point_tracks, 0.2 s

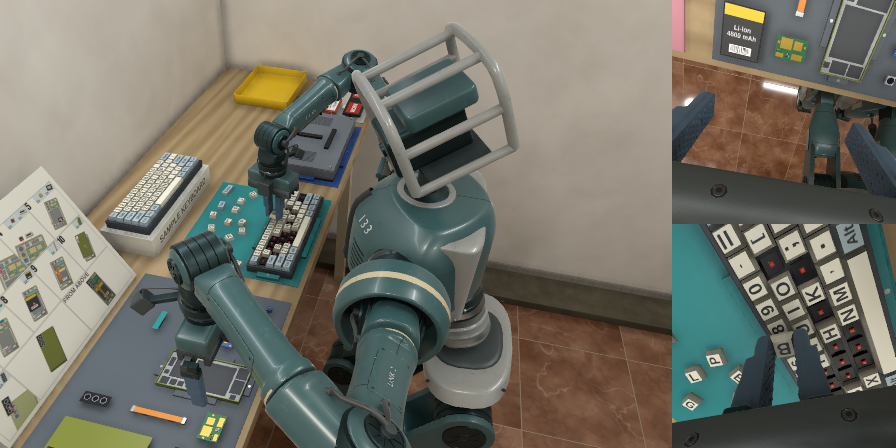R -149 -28 1334, -4 77 64, 89 31 -32, 18. L -177 206 812, -4 77 64, 22 -61 76, 110. Base. Camera 887, 4 -77 -64
0: (271.9, 170.3, 1.258)
1: (266.8, 209.0, 1.340)
2: (280.1, 213.8, 1.329)
10: (206.1, 307.8, 0.736)
11: (230.7, 329.0, 0.861)
12: (196.6, 400.4, 0.763)
base: (0.000, 0.000, 0.000)

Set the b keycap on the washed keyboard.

0: (278.6, 173.4, 1.249)
1: (276.1, 211.0, 1.336)
2: (283.7, 218.3, 1.315)
10: (206.1, 307.9, 0.736)
11: (230.7, 329.0, 0.861)
12: (196.6, 400.4, 0.763)
